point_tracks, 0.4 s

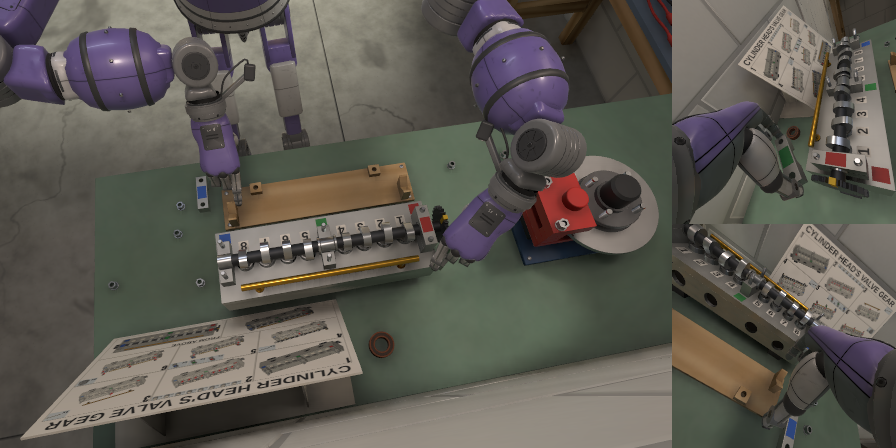R -191 -90 846, -2 37 93, 19 92 -36, 60, tips 15 -4 124, 15 98 125, 6 43 74, -10 41 66. L 187 38 726, -2 36 93, 66 -69 29, 47, tips 14 -3 125, 15 -87 125, 6 -44 63, -10 -42 56. Base. Camera 868, 3 -36 -93
0: (220.3, 141.7, 0.734)
1: (231.7, 157.5, 0.860)
2: (236.4, 194.5, 0.832)
3: (0.015, -0.004, 0.124)
4: (0.015, 0.098, 0.125)
5: (0.006, 0.043, 0.074)
6: (-0.010, 0.041, 0.066)
10: (472.6, 219.1, 0.614)
11: (461.7, 232.1, 0.736)
12: (437.4, 261.5, 0.716)
13: (0.014, -0.003, 0.125)
14: (0.015, -0.087, 0.125)
15: (0.006, -0.044, 0.063)
16: (-0.010, -0.042, 0.056)
base: (0.000, 0.000, 0.000)

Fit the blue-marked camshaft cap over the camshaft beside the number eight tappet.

0: (177.8, 148.7, 0.767)
1: (194.6, 162.8, 0.893)
2: (197.6, 198.6, 0.865)
6: (-0.010, 0.041, 0.065)
10: (472.5, 218.9, 0.614)
11: (459.1, 235.2, 0.734)
12: (440.3, 258.0, 0.719)
13: (0.016, -0.022, 0.124)
14: (0.016, -0.068, 0.124)
15: (0.006, -0.045, 0.063)
16: (-0.010, -0.042, 0.057)
